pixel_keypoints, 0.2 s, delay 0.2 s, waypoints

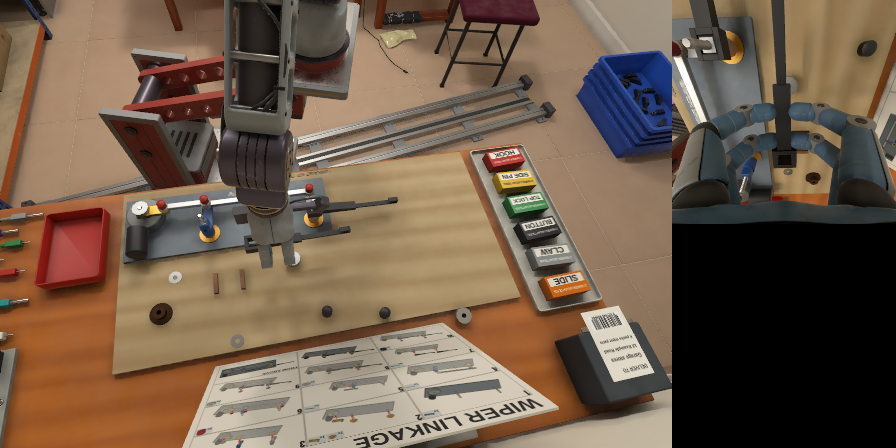R -106 34 672, -5 45 89, 18 88 -44, 11, tips 19 -14 129, 18 13 130, -18 13 130, -18 -14 130. Base. Camera 1508, 5 -45 -89

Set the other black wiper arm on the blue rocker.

R364446480382493480382508487t500506497i500489494m500489494r500511494 B500500501
